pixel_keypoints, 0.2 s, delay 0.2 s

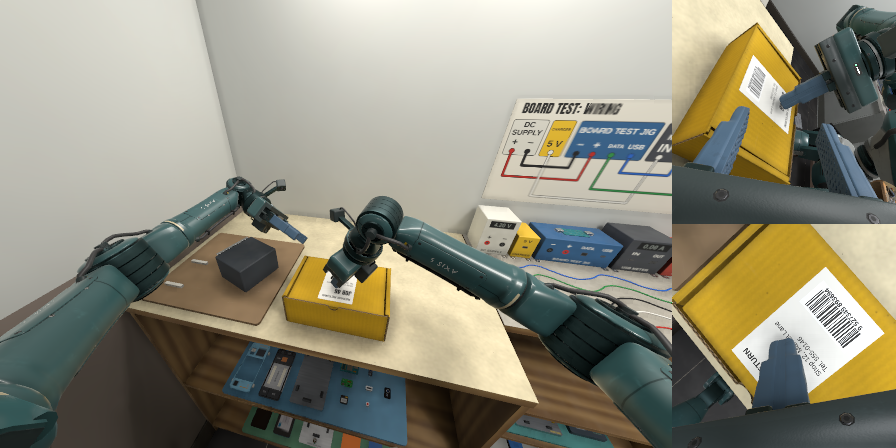R 3 127 500, -32 64 70, 66 -38 65, 0. L -94 30 548, 80 56 -23, -14 -21 -97, 60. Base. Camera 470, 0 -86 -51

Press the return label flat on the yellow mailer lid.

R524523563501572549507563556 L389450384424499429433501443 B500500500
